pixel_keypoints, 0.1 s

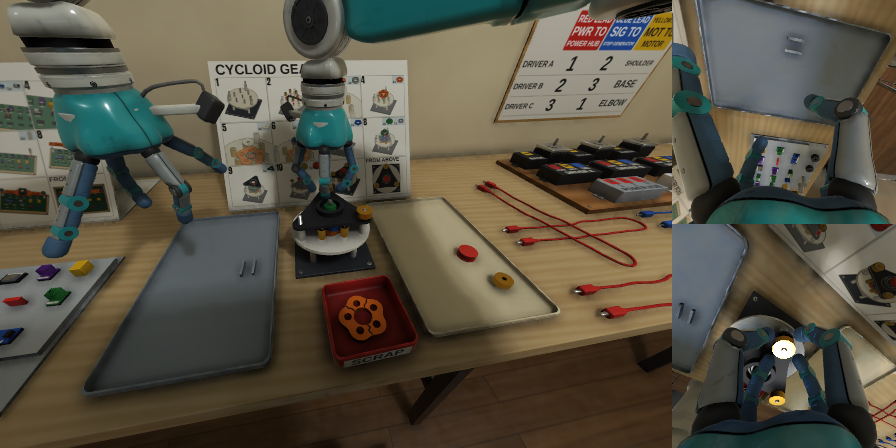R -18 -68 394, 0 78 62, 100 0 0, 33, tips 0 -23 123, 23 0 123, 0 23 123, -24 0 123. L -215 -22 278, -1 79 62, 91 26 -33, 62, tips 0 37 123, 96 0 108, 0 -38 123, -95 0 110. Base. Head -10 38. Camera 286, 0 -79 -62

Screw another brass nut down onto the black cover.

R493303440476426443511423459t500500499i500500500m500500500r498500502 L266309499349484502308463497t500500500i500500500m500500500r498500498 B500500500
